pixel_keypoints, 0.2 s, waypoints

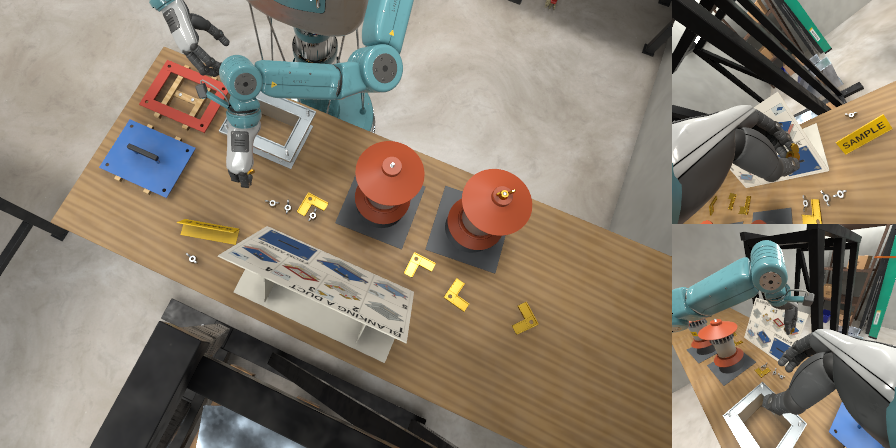R -244 -366 1050, 64 22 74, -3 96 -27, 48, tips 15 15 125, 21 79 126, 5 78 125. L -194 -112 1046, -1 28 96, 4 -96 28, 9, tips 16 -33 124, 24 -57 125, 6 -57 126. Base. Camera 1251, 1 -28 -96

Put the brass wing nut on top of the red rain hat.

R338202500388227499385264501t500500500i500500500m500500500 L400362473413395475410407477t500490497i499505498m500506497 B500500500
